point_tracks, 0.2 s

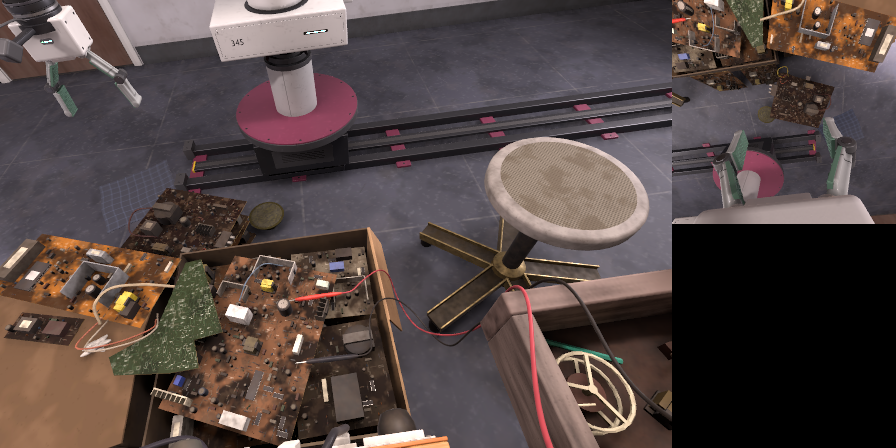R -433 -220 621, 7 60 79, -99 15 -3, 104. Base. Camera 990, -7 -61 -79
0: (56.0, 38.2, 0.526)
1: (136.7, 100.6, 0.623)
2: (69.8, 110.1, 0.619)
base: (0.000, 0.000, 0.000)

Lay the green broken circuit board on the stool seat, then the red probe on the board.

0: (67.1, 72.8, 0.522)
1: (146.5, 130.1, 0.619)
2: (79.2, 140.1, 0.615)
